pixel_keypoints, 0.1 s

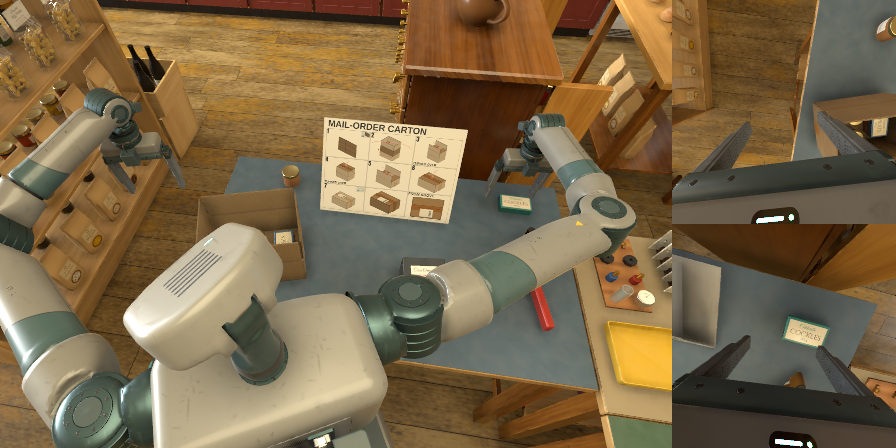R 539 -97 1190, 1 57 82, 100 4 -4, 122. L -488 -105 1041, 2 56 83, 99 -11 5, 122. Base. Camera 1029, -2 -57 -82

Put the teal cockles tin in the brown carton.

R699413517660448521707456512 L302394500347437500295445500 B500500500
